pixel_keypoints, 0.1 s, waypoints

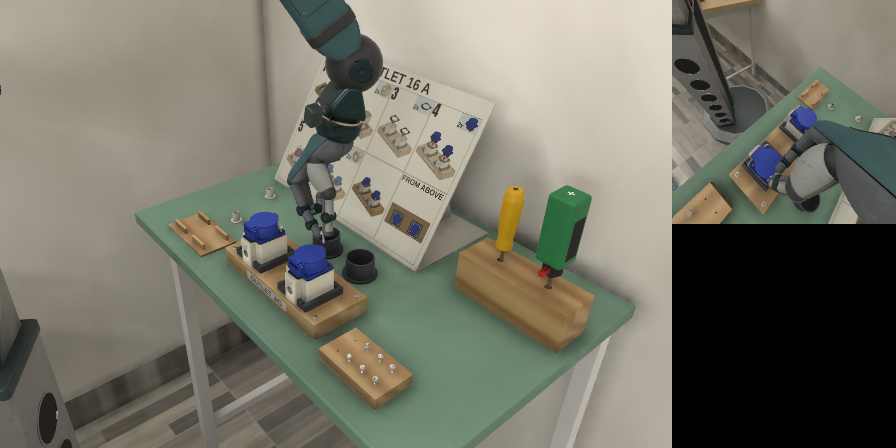R -21 6 864, 20 98 4, -68 11 73, 0, tips 15 36 124, 16 56 125, 6 44 72. Base. Camera 608, 1 -84 -54

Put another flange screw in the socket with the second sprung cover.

R463374485483492524470494512t500502500i500500500m500500500 B500500500
